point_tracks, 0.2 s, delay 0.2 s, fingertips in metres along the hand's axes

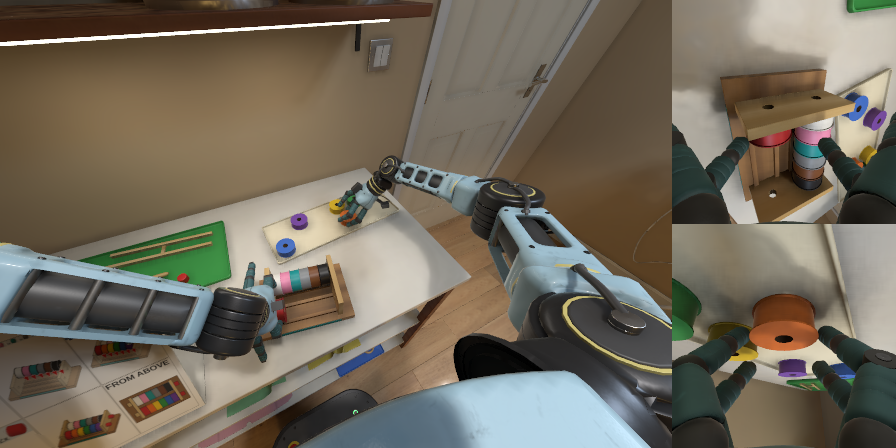R 32 -36 768, -62 53 58, 0 74 -67, 58, tips 18 -37 131, 19 37 131, -19 35 131, -19 -35 131. L -151 181 493, -10 28 96, -22 -94 25, 112, tips 19 92 116, 19 -95 112, -19 -42 131, -19 42 131. Base. Camera 1362, 0 -68 -74
0: (368.8, 190.9, 0.699)
1: (343.9, 204.7, 0.794)
2: (344.6, 220.8, 0.742)
3 thumb: (0.018, -0.037, 0.131)
4 index: (0.019, 0.037, 0.131)
5 middle: (-0.019, 0.035, 0.131)
6 ring: (-0.019, -0.035, 0.131)
10: (252.5, 310.5, 0.379)
11: (262.2, 275.2, 0.510)
12: (270.6, 337.1, 0.477)
13 thumb: (0.019, 0.092, 0.116)
14 index: (0.019, -0.095, 0.112)
15 middle: (-0.019, -0.042, 0.131)
16 ring: (-0.019, 0.042, 0.131)
base: (0.000, 0.000, 0.000)

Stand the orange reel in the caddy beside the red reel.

0: (369.4, 185.9, 0.686)
1: (344.0, 202.7, 0.774)
2: (344.6, 214.6, 0.735)
3 thumb: (0.018, -0.025, 0.129)
4 index: (0.019, 0.020, 0.128)
5 middle: (-0.019, 0.018, 0.128)
6 ring: (-0.019, -0.018, 0.128)
10: (256.6, 278.1, 0.384)
11: (263.7, 251.1, 0.514)
12: (288.2, 304.6, 0.488)
15 middle: (-0.019, -0.043, 0.131)
16 ring: (-0.019, 0.041, 0.131)
